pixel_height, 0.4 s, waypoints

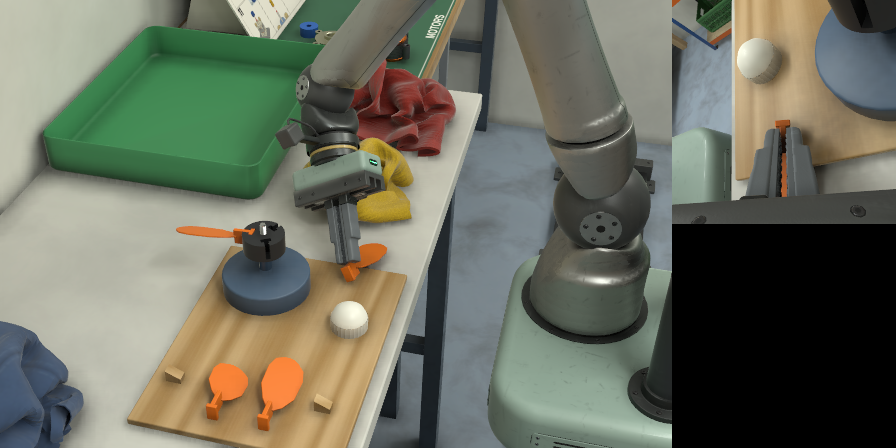R 5 781 1000, 12 64 -76, -83 49 27, 4. Camera 816, -1 59 81, 100 1 0

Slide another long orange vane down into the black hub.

R345237060501502502496
